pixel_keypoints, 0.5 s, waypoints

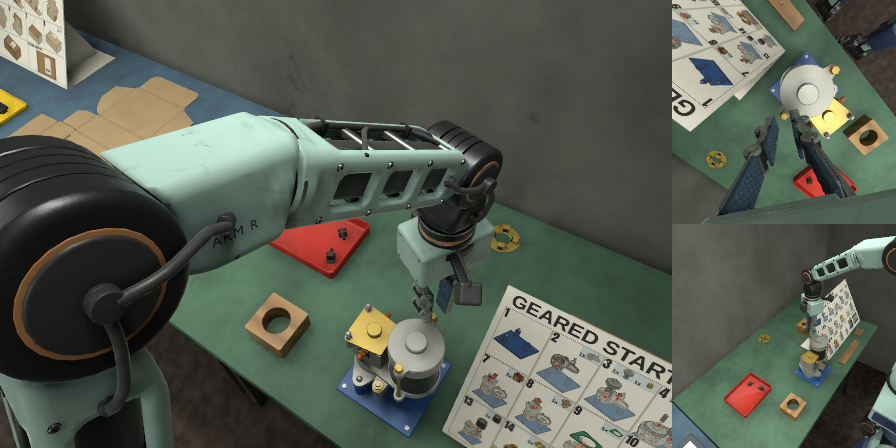R 141 114 689, 9 61 78, -90 38 -20, 20. Base. Camera 1719, -10 -61 -79

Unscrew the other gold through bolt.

R601555518608617512582629519 B500500500
